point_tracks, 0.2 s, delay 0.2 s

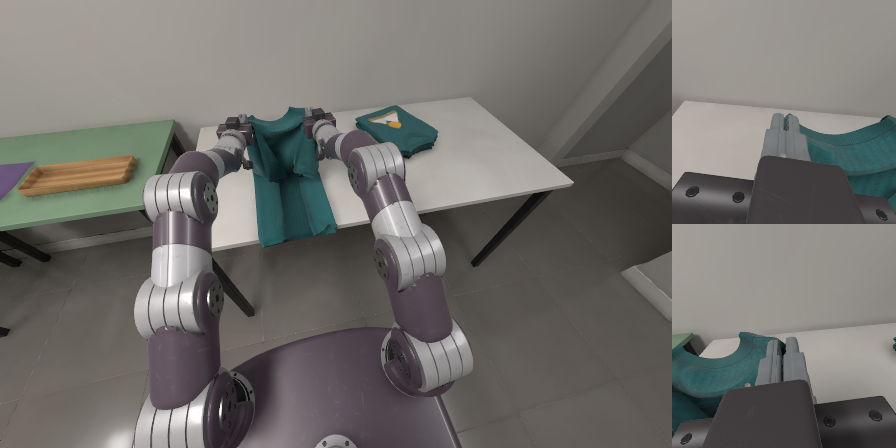R -88 -373 808, -37 -70 62, 93 -29 23, 6. L -302 -338 782, -6 -75 66, 100 -5 4, 3. Base. Camera 1500, 0 -61 -79
0: (320.8, 128.1, 0.734)
1: (305.1, 112.6, 0.805)
2: (312.6, 111.2, 0.811)
10: (234.0, 137.9, 0.703)
11: (245.6, 118.7, 0.782)
12: (238.4, 118.9, 0.781)
base: (0.000, 0.000, 0.000)

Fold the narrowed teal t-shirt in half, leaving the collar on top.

0: (322.7, 146.6, 0.735)
1: (308.1, 128.1, 0.804)
2: (314.5, 126.8, 0.809)
10: (238.4, 156.9, 0.703)
11: (247.9, 134.8, 0.780)
12: (240.9, 135.1, 0.779)
